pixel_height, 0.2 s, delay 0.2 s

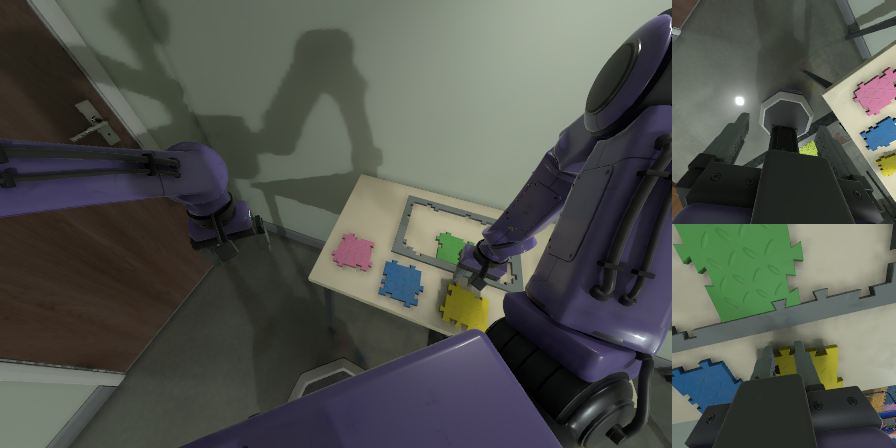R 365 601 267, 0 100 0, 90 0 -43, 30. L -200 412 243, 0 100 0, 95 0 31, 94. Base. Camera 639, 0 79 61, 100 0 0

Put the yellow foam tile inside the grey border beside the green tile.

R460280017500501500500 L241251227 B500500500
